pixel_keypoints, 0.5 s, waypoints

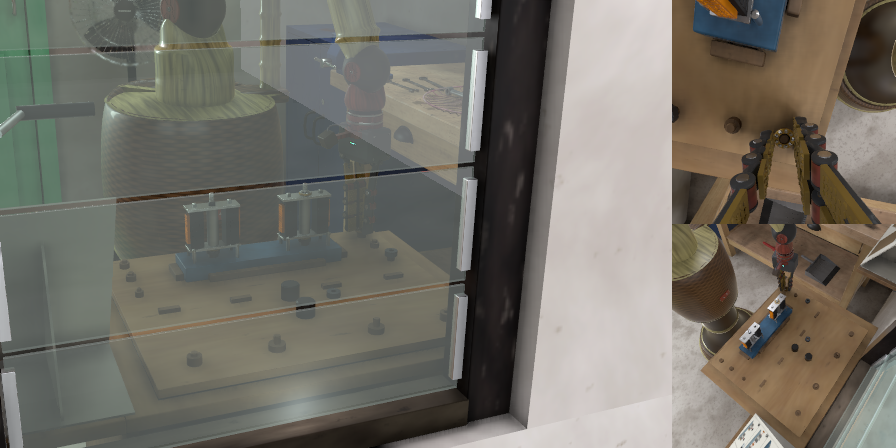R 47 -5 1630, -2 94 34, -62 -28 73, 19. Base. Camera 596, 2 -94 -34

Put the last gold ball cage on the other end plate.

R520325474522426479515422471 B500500500
